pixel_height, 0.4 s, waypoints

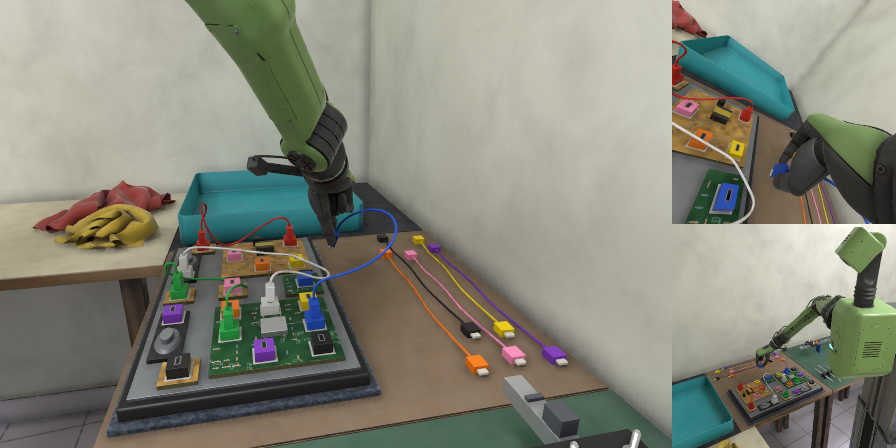R -11 246 689, 9 98 17, 14 -18 97, 7, tips 13 30 124, 16 60 126, 7 45 63, -10 43 56. Base. Camera 359, 0 32 95, 100 1 0

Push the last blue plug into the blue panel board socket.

R346227113528542536493t500510497i501491497m500500500r500499501 B500500500
